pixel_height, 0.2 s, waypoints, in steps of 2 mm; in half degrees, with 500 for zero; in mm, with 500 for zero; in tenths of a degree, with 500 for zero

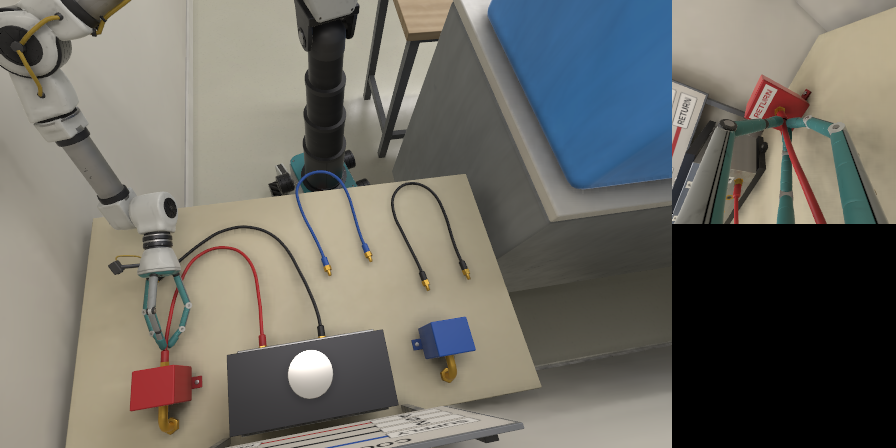R -327 803 69, 15 25 -96, -4 97 25, 6, tips 0 -8 199, 5 8 199, -5 9 200. Base. Camera 1716, 4 91 40, 100 -5 0

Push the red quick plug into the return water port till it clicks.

R164344458499500500516t500490501i511501501m490500500 B500500500
